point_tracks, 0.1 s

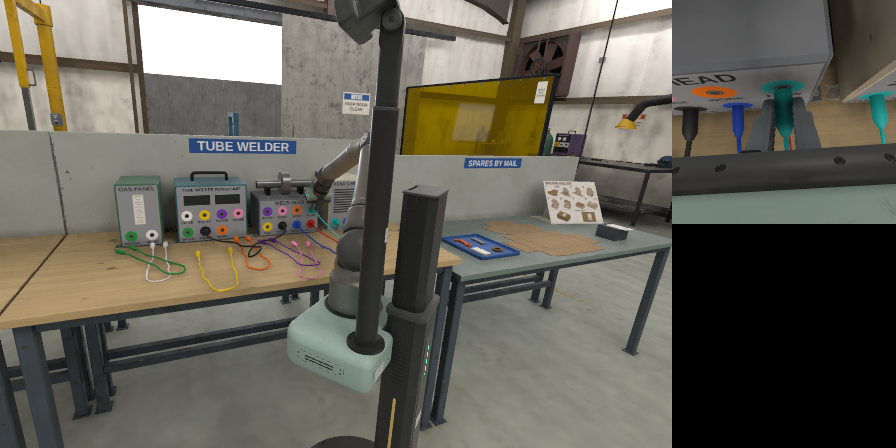R -105 -67 1650, -29 58 76, 91 -7 40, 16. Base. Camera 530, 5 -96 -28
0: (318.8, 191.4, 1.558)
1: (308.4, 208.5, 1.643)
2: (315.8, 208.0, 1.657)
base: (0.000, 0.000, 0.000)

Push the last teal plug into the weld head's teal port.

0: (318.3, 191.7, 1.563)
1: (309.4, 208.3, 1.652)
2: (313.5, 208.0, 1.660)
